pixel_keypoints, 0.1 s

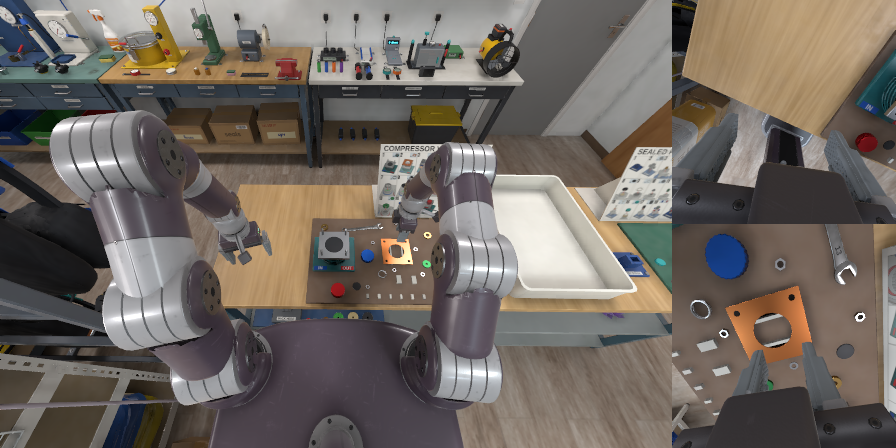R 232 35 878, 0 59 81, 11 -80 58, 39. L -247 88 715, 0 57 82, 96 -22 15, 94. Base. Head 0 55. Camera 852, 0 -57 -82

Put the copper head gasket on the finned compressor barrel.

R568479538562519537560499535 L401510501434537501395551501 B500500500 E500500
